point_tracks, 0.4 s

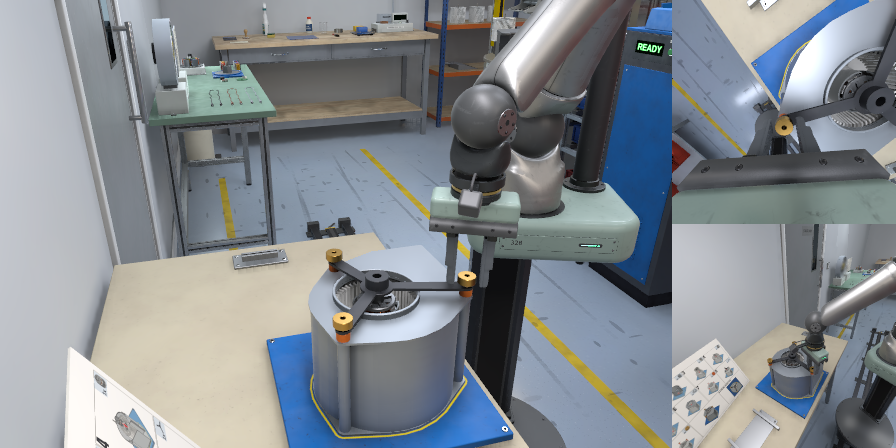R 183 71 758, 2 90 43, -97 -8 22, 33. Base. Camera 586, -2 -91 -42
0: (474.4, 194.2, 0.706)
1: (486.1, 276.0, 0.752)
2: (446.9, 272.0, 0.764)
base: (0.000, 0.000, 0.000)

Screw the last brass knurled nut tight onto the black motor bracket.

0: (473.5, 194.4, 0.706)
1: (479.3, 268.7, 0.771)
2: (451.7, 280.0, 0.745)
